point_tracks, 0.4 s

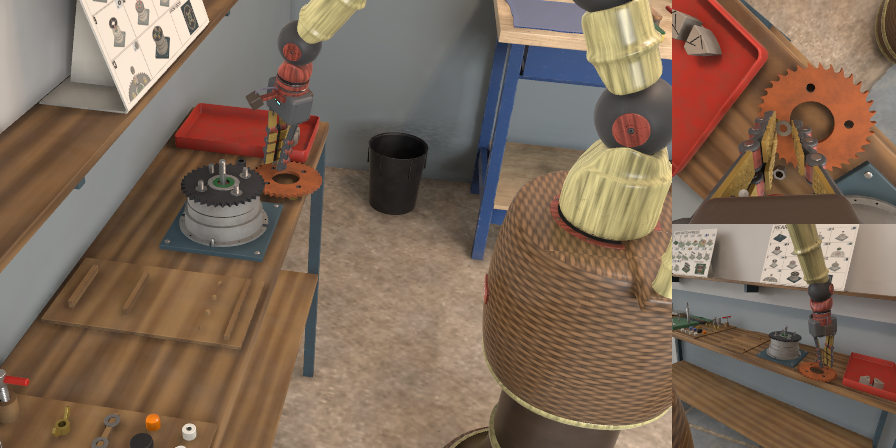R -120 -138 1586, -19 70 68, 57 65 -51, 19. Base. Camera 800, 6 -84 -54
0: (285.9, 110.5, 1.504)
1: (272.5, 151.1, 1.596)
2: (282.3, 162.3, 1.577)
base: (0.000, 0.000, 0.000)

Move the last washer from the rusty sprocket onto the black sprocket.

0: (283.2, 90.9, 1.471)
1: (268.6, 133.9, 1.561)
2: (279.1, 144.7, 1.543)
